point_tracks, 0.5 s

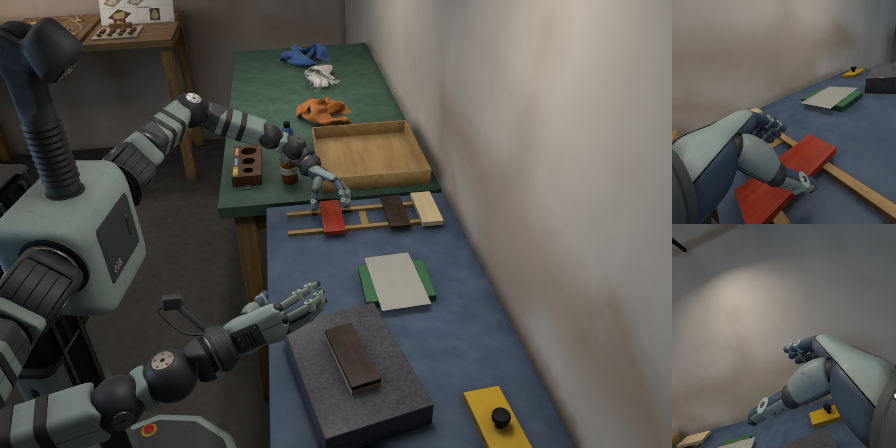R -70 102 842, 42 -41 81, 83 -18 -53, 81, tips 13 -10 103, 18 89 104, 3 90 105, -11 90 102. L -18 -51 1512, 6 99 -13, -95 10 30, 73, tips 13 3 105, 18 -82 105, 3 -82 105, -11 -83 102. Base. Camera 874, -3 -82 -57
0: (243.4, 337.8, 0.745)
1: (262.3, 295.2, 0.869)
2: (315.4, 287.5, 0.816)
3: (0.013, -0.010, 0.103)
4: (0.018, 0.089, 0.104)
5: (0.003, 0.090, 0.105)
6: (-0.011, 0.090, 0.102)
10: (325.8, 160.4, 1.528)
11: (312.1, 205.9, 1.526)
12: (344.9, 202.2, 1.498)
13: (0.013, 0.003, 0.105)
14: (0.018, -0.082, 0.105)
15: (0.003, -0.082, 0.105)
16: (-0.011, -0.083, 0.102)
base: (0.000, 0.000, 0.000)

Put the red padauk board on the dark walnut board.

0: (243.5, 337.9, 0.746)
1: (262.3, 295.2, 0.869)
2: (315.4, 287.5, 0.816)
10: (325.7, 165.2, 1.535)
11: (312.0, 210.5, 1.533)
12: (344.7, 206.9, 1.505)
14: (0.018, -0.083, 0.105)
15: (0.003, -0.083, 0.105)
